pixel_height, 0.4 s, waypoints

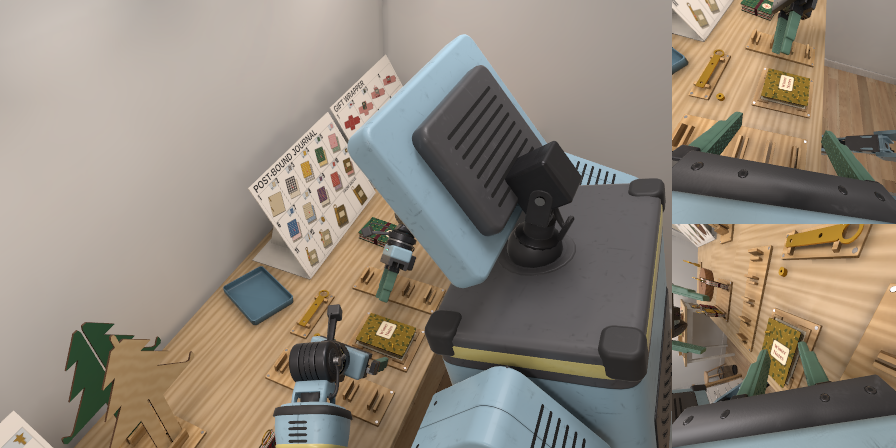R 40 976 905, -38 69 -62, -13 62 77, 40. L -26 926 703, 32 72 62, 89 -1 -46, 110. Base. Camera 1056, -5 64 77, 100 7 0

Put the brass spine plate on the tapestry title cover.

R357292087535459490500 L356352130500500500500 B500500500
